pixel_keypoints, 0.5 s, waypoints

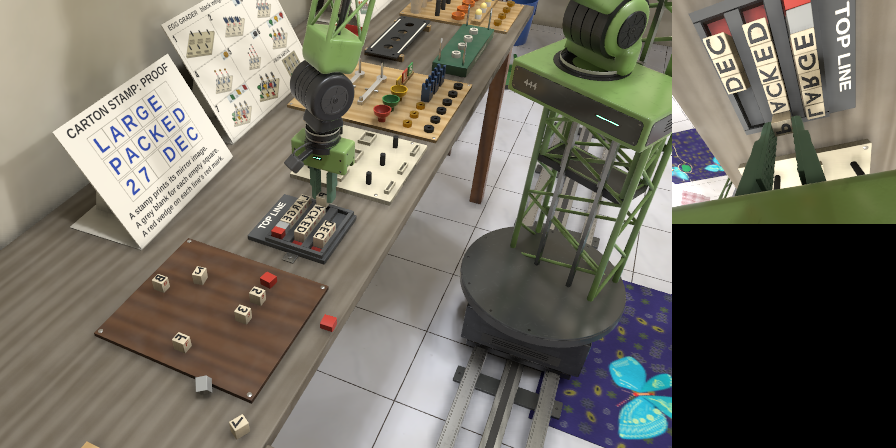R -24 -49 1227, 0 76 64, -90 -27 33, 21. Base. Camera 1611, 0 -77 -64

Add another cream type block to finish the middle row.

R486398509493476509480470507 B500500500
